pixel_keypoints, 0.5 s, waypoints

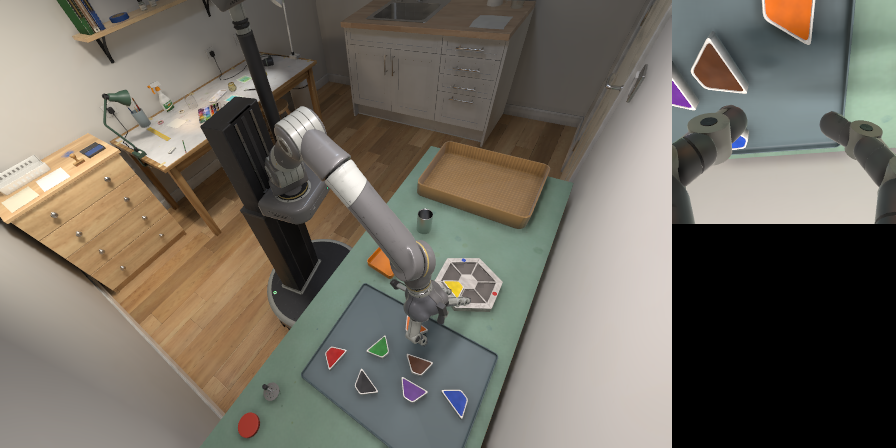R 268 291 850, 34 75 56, 72 -59 36, 57, tips 0 -41 176, 30 123 158, 0 39 178, -30 125 157. Base. Camera 987, -15 -64 -76

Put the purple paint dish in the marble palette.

R555698441563753435576708453t500500500i500502499m500501500r500500500 B500500500
